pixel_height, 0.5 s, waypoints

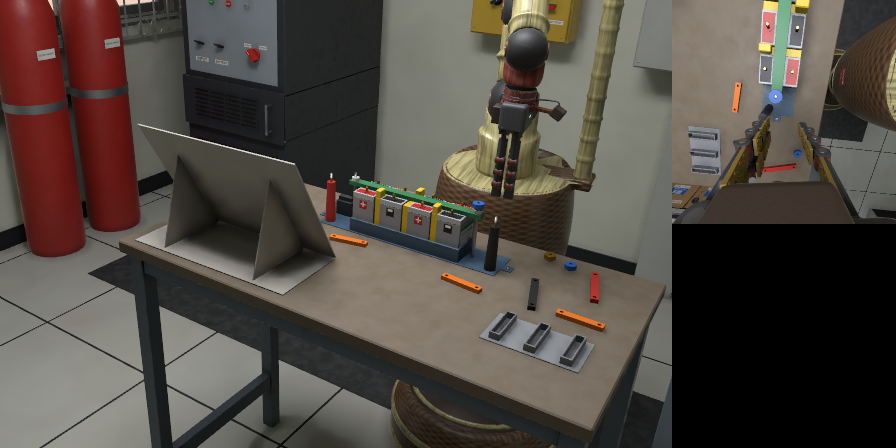R 369 529 1357, -2 100 -1, 43 1 90, 45. Base. Camera 713, 1 42 91, 100 -2 0

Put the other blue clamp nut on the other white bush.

R571225103500487499501 B500500500
